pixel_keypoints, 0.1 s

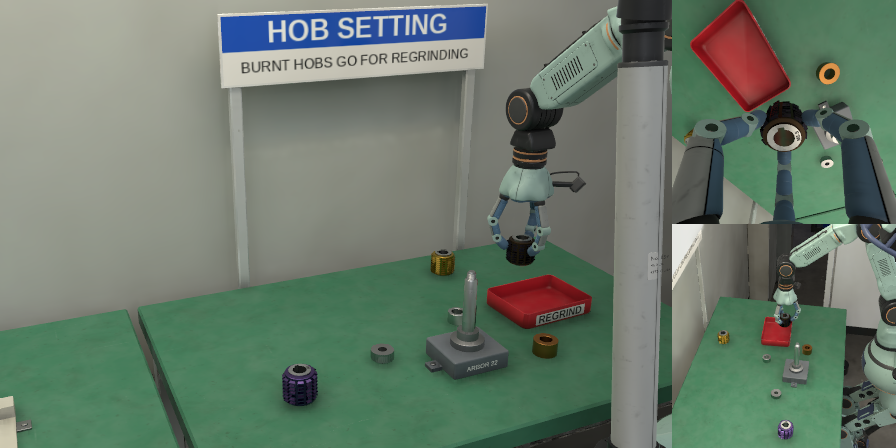R 344 34 1414, 0 94 35, -58 28 -77, 46, tips 0 -31 146, 27 16 146, -26 16 146. Camera 701, 0 -94 -35

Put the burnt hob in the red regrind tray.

R698449528699532523687544533t500526489i464481478m535480478
